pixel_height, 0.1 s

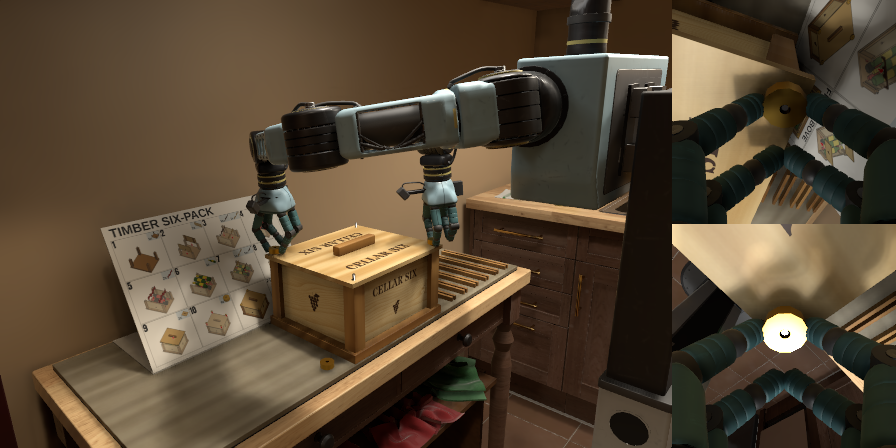R 226 336 1054, 9 100 1, -9 0 100, 20, tips 18 -18 131, 19 19 131, -19 6 127, -19 -6 127. L -137 336 1042, 4 100 8, -90 0 44, 20, tips 19 19 131, 19 -18 131, -19 -6 127, -19 6 127. Base. Camera 533, -1 27 96, 100 3 0

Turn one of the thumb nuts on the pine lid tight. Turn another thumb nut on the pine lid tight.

R440238198500577501485t501513495i500481493m500494497r500506497 L282244197500579500485t500487495i500518492m500507497r500493497 B500500500
